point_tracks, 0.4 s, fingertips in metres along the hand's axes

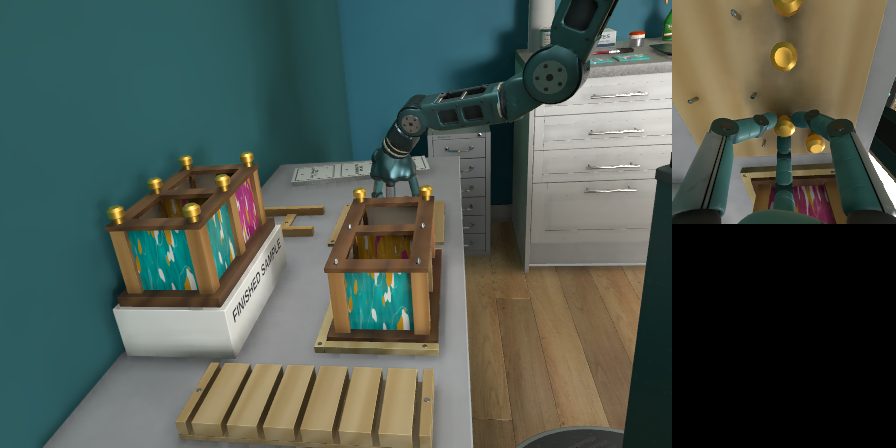R 132 -16 1215, 10 91 41, 70 23 -68, 20, tips 0 -18 152, 16 9 152, -16 9 152. Base. Camera 525, -11 -91 -40
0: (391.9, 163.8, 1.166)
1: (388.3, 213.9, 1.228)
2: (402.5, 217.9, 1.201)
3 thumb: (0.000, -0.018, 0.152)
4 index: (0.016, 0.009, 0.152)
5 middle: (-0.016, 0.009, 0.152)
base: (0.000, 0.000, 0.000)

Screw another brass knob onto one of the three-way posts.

0: (391.6, 137.6, 1.094)
1: (390.9, 193.1, 1.151)
2: (401.2, 194.8, 1.136)
3 thumb: (0.000, -0.011, 0.148)
4 index: (0.005, 0.003, 0.147)
5 middle: (-0.005, 0.003, 0.146)
